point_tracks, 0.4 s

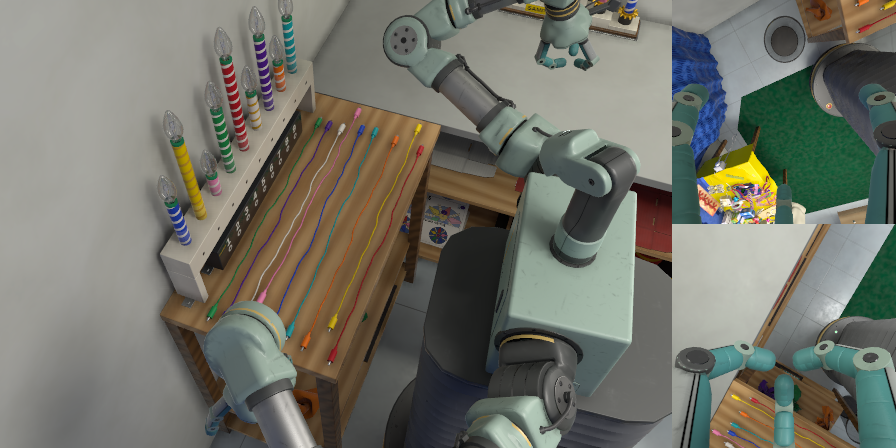R 470 -325 1337, 39 44 81, -34 89 -32, 19, tips 0 -17 132, 15 9 133, -15 9 133. L -97 272 962, 3 58 82, 27 -79 55, 142, tips 0 82 147, 71 -41 147, -71 -41 147. Base. Camera 1303, -3 -58 -82
0: (563.8, 19.2, 1.240)
1: (572.9, 52.5, 1.343)
2: (568.4, 68.3, 1.331)
3: (0.000, -0.017, 0.132)
4: (0.015, 0.009, 0.133)
5: (-0.015, 0.009, 0.133)
10: (256.9, 380.4, 0.865)
11: (285.0, 361.7, 1.007)
12: (247.7, 468.6, 0.918)
13: (0.000, 0.082, 0.147)
14: (0.071, -0.041, 0.147)
15: (-0.071, -0.041, 0.147)
base: (0.000, 0.000, 0.000)

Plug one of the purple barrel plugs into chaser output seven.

0: (519.9, 17.1, 1.198)
1: (561.4, 25.6, 1.269)
2: (557.0, 46.2, 1.272)
3: (0.000, -0.017, 0.133)
10: (257.2, 380.3, 0.865)
11: (285.3, 361.6, 1.007)
12: (248.1, 468.5, 0.918)
